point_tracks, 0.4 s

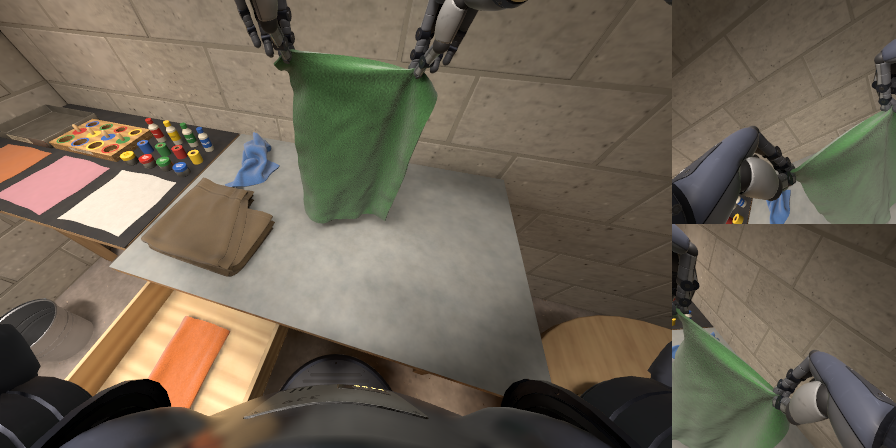R 135 -255 360, -18 38 91, -13 -92 36, 0, tips 17 39 124, 22 53 126, 8 49 126, -13 48 121, -28 49 110. L -77 -268 341, 17 37 91, -13 93 -35, 0, tips 17 -38 125, 22 -50 125, 8 -47 126, -12 -46 121, -27 -49 109. Base. Head 0 53. Camera 1368, 0 -61 -80
0: (474.5, -45.7, 0.251)
1: (420.6, 68.2, 0.356)
2: (417.3, 59.9, 0.363)
3: (0.017, 0.039, 0.124)
4: (0.022, 0.053, 0.126)
5: (0.008, 0.049, 0.126)
6: (-0.013, 0.048, 0.121)
7: (-0.028, 0.049, 0.110)
10: (240.4, -79.6, 0.232)
11: (282.9, 51.1, 0.338)
12: (285.6, 42.6, 0.345)
13: (0.017, -0.038, 0.125)
14: (0.022, -0.050, 0.125)
15: (0.008, -0.047, 0.126)
16: (-0.012, -0.046, 0.121)
17: (-0.027, -0.049, 0.109)
base: (0.000, 0.000, 0.000)
head: (0.000, 0.919)

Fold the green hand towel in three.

0: (475.5, -46.0, 0.251)
1: (421.6, 68.0, 0.356)
2: (418.3, 59.7, 0.364)
3: (0.019, 0.072, 0.107)
4: (0.019, 0.031, 0.116)
5: (0.005, 0.039, 0.120)
10: (238.8, -79.7, 0.232)
11: (282.1, 50.8, 0.338)
12: (284.8, 42.3, 0.345)
13: (0.020, -0.072, 0.107)
14: (0.019, -0.030, 0.116)
15: (0.005, -0.038, 0.120)
17: (-0.028, -0.050, 0.110)
head: (-0.001, 0.919)
